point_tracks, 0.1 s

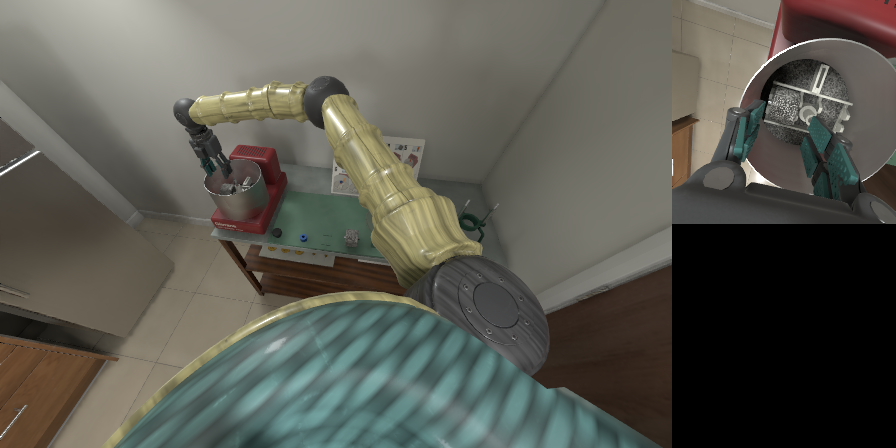R -470 -214 901, -1 61 79, 99 14 -10, 59. Base. Head -39 52. Camera 841, 0 -61 -79
0: (204.5, 143.3, 0.806)
1: (209.0, 168.7, 0.905)
2: (227.4, 170.9, 0.897)
base: (0.000, 0.000, 0.000)
head: (-0.689, 0.910)

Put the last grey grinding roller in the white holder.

0: (203.7, 135.2, 0.772)
1: (208.9, 162.2, 0.872)
2: (227.9, 164.4, 0.864)
